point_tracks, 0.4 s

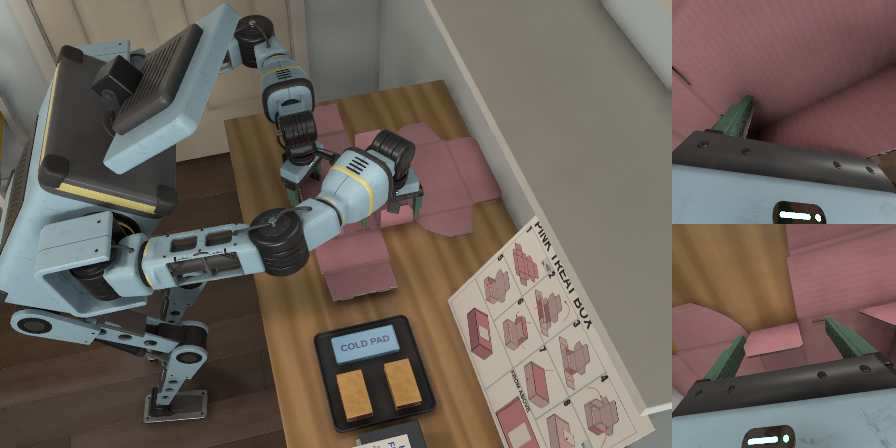R 121 -19 1535, 4 61 79, -97 20 -11, 109. L -72 -83 1630, 4 57 82, -52 71 -47, 84. Base. Camera 1271, -3 -59 -80
0: (390.4, 179.2, 1.440)
1: (416.5, 208.7, 1.542)
2: (361.2, 220.3, 1.528)
10: (300.7, 154.9, 1.531)
11: (292.8, 203.2, 1.605)
12: (316.4, 173.3, 1.654)
base: (0.000, 0.000, 0.000)

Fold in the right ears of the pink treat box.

0: (382.8, 172.1, 1.416)
1: (408.4, 203.1, 1.519)
2: (352.5, 214.0, 1.503)
10: (303.2, 158.6, 1.546)
11: (293.9, 206.9, 1.616)
12: (317.3, 177.9, 1.669)
